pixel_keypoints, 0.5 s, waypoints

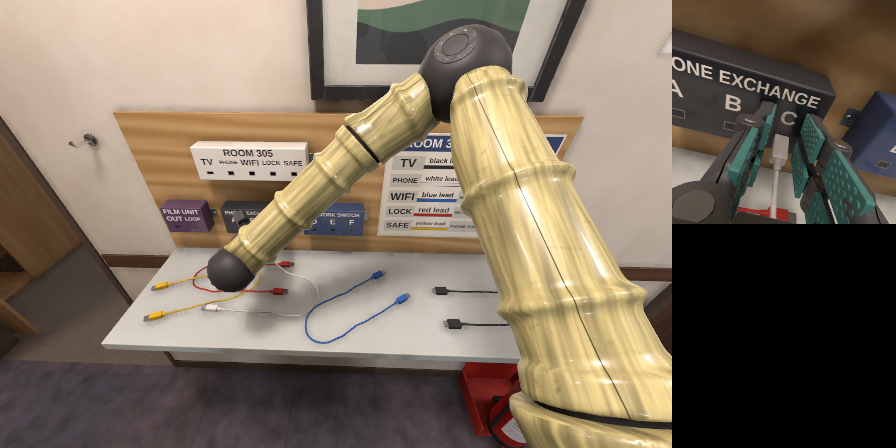R -181 11 713, 6 -32 95, 100 4 -5, 27. Head -7 36. Camera 573, 0 -81 -59

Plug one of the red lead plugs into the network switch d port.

R386521408408506433425508421
